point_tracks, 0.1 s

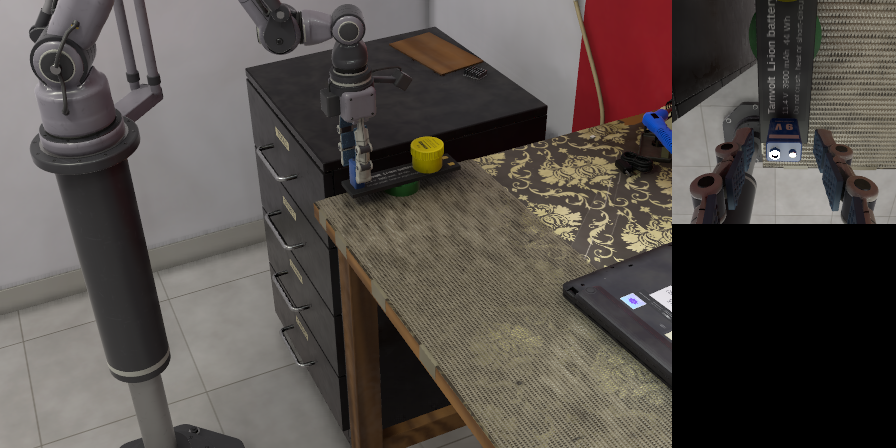R 32 -99 1429, 6 82 57, 37 51 -78, 50. Camera 796, -6 -82 -56
0: (351.0, 95.6, 1.361)
1: (346.4, 152.8, 1.456)
2: (363.2, 172.2, 1.402)

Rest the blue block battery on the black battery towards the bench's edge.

0: (350.6, 88.6, 1.355)
1: (346.1, 146.5, 1.450)
2: (362.9, 165.7, 1.396)
